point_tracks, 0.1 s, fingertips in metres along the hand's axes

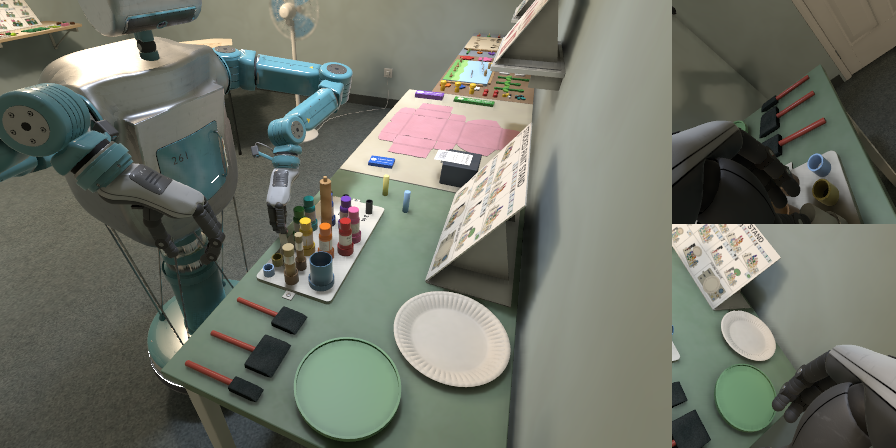R -205 36 527, 1 79 61, 100 3 -6, 36, tips 15 21 124, 22 72 125, 4 72 125. L -132 2 914, 3 81 58, 7 -58 81, 17, tips 15 -30 124, 21 -61 125, 4 -62 125. Base. Camera 1419, -1 -79 -61
0: (164.2, 174.1, 0.454)
1: (169.6, 248.0, 0.528)
2: (208.3, 249.5, 0.525)
3 thumb: (0.015, 0.021, 0.124)
4 index: (0.022, 0.072, 0.125)
5 middle: (0.004, 0.072, 0.125)
10: (274.5, 180.7, 0.844)
11: (282.1, 219.6, 0.928)
12: (279.2, 228.4, 0.899)
13 thumb: (0.015, -0.030, 0.124)
14 index: (0.021, -0.061, 0.125)
15 middle: (0.004, -0.062, 0.125)
base: (0.000, 0.000, 0.000)

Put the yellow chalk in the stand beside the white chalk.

0: (164.3, 174.0, 0.454)
1: (169.4, 247.9, 0.528)
2: (208.5, 249.5, 0.525)
4 index: (0.021, 0.072, 0.125)
5 middle: (0.004, 0.071, 0.125)
10: (280.0, 162.0, 0.842)
11: (287.7, 200.7, 0.934)
12: (283.0, 212.8, 0.891)
13 thumb: (0.015, -0.022, 0.124)
14 index: (0.021, -0.071, 0.125)
15 middle: (0.004, -0.072, 0.125)
